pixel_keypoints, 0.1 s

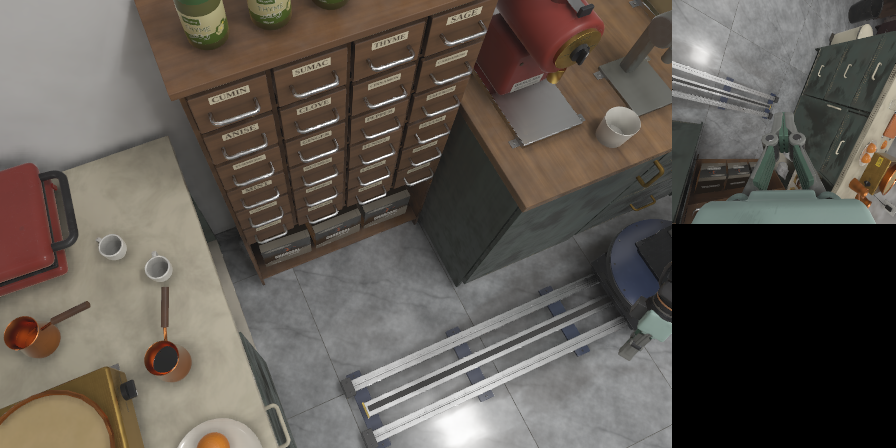R 612 267 1087, -21 76 62, -57 42 -71, 0. Base. Camera 1282, 0 -39 -92

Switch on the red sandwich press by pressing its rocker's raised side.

R816638502784692498778697498
